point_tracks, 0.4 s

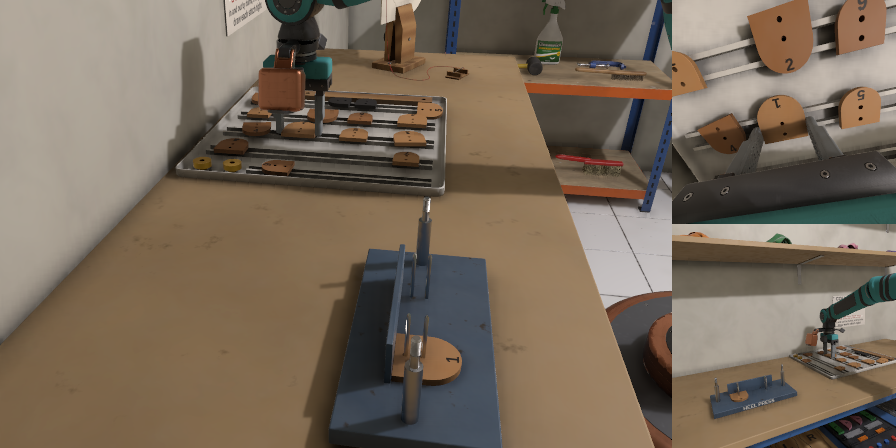R -65 -173 1108, -1 88 48, 99 8 -14, 59. Camera 1213, 1 -87 -48
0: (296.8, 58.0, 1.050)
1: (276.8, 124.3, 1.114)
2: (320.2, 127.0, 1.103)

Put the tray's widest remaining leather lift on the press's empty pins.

0: (299.1, 23.7, 1.001)
1: (280.8, 94.8, 1.066)
2: (320.9, 98.1, 1.051)
